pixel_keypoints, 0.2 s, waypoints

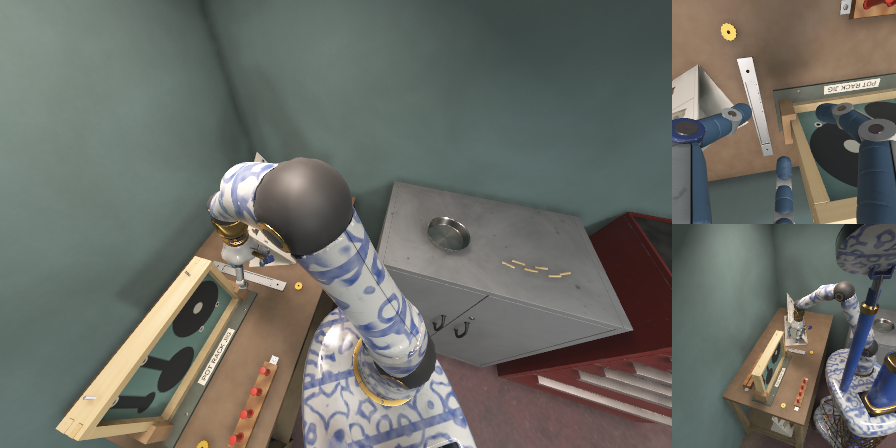R -263 136 663, -11 68 72, -80 38 -48, 74, tips 0 -45 146, 38 22 147, -39 23 146. Base. Camera 834, 0 -63 -78

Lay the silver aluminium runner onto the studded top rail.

R404535646423554629403581632t500501500i500500500m501499500 B500500500
